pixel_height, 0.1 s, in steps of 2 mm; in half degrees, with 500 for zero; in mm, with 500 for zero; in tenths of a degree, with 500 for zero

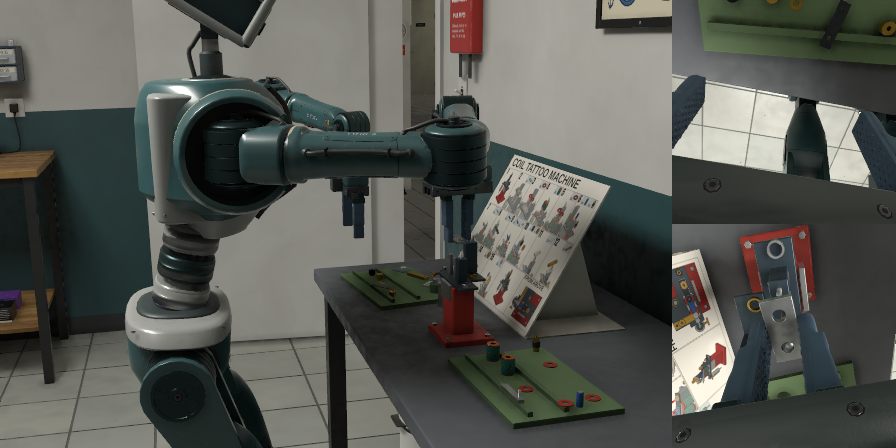R 202 342 1430, 0 100 -1, -96 0 -26, 22. L 26 390 1727, -1 100 0, 17 0 -99, 110. Base. Camera 1379, -1 22 98, 100 3 0

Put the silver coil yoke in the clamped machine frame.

R452237514501507500496 L352225495
